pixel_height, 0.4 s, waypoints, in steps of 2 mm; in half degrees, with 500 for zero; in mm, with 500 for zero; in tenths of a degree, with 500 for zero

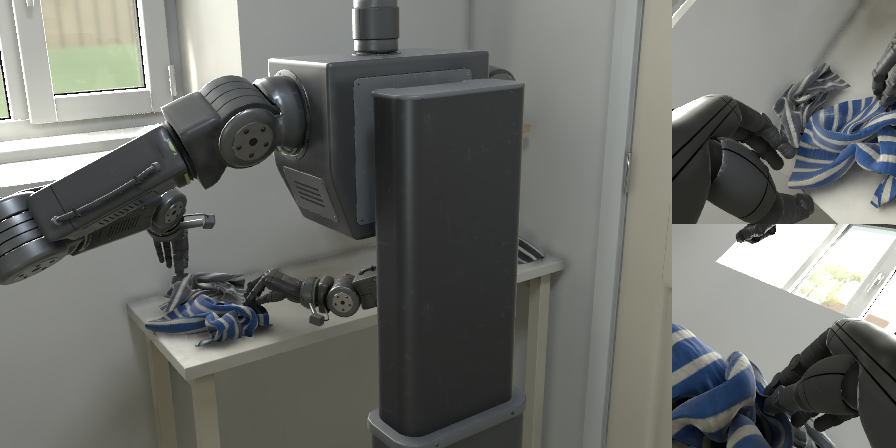R -194 569 1367, -80 57 18, -56 -82 13, 0, tips 13 37 105, 18 44 106, 3 44 106, -11 38 102, -23 39 91. L -299 448 1248, -2 99 14, 13 14 -98, 30, tips 12 -18 105, 18 -61 105, 3 -60 106, -11 -61 102, -23 -63 92. Base. Camera 1420, -1 29 96, 100 3 0

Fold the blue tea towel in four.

R249296431t503527489i498486494m501493496r500500500l500500500 L180267486500500500499t500500500i500501500m500500500r500500500l500500500 B500500500
